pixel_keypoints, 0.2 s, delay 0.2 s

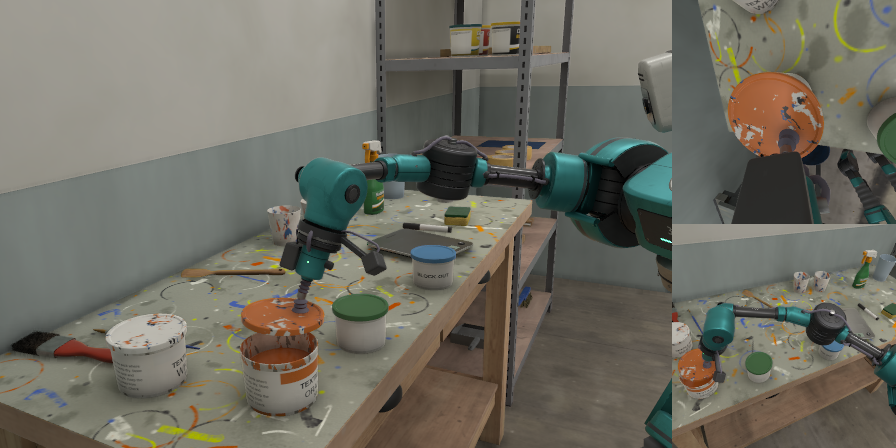R -56 123 821, -31 94 11, 28 -2 96, 0. Camera 468, -3 -96 -28

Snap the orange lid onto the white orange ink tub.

R486512494457633493461630493
